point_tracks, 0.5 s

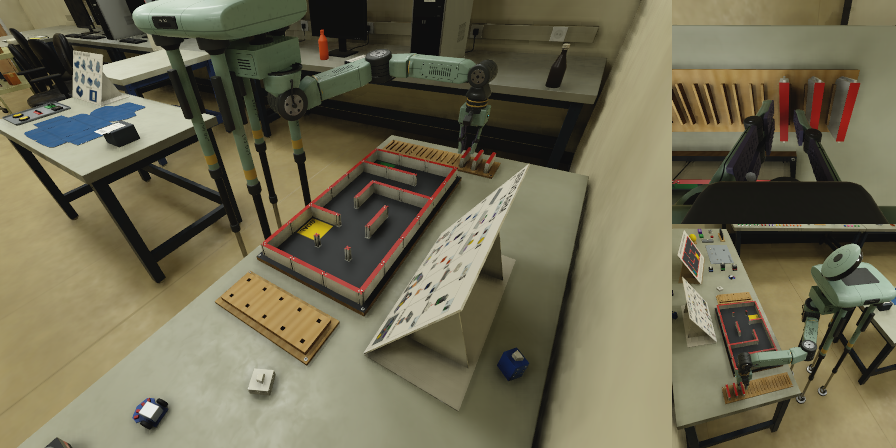R 466 -271 1142, 7 76 64, 82 32 -48, 25. Base. Camera 1382, -7 -77 -64
0: (473.4, 113.2, 1.065)
1: (460.2, 145.1, 1.153)
2: (473.1, 147.8, 1.131)
base: (0.000, 0.000, 0.000)

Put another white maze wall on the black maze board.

0: (472.3, 119.7, 1.078)
1: (462.9, 151.6, 1.160)
2: (468.5, 152.8, 1.150)
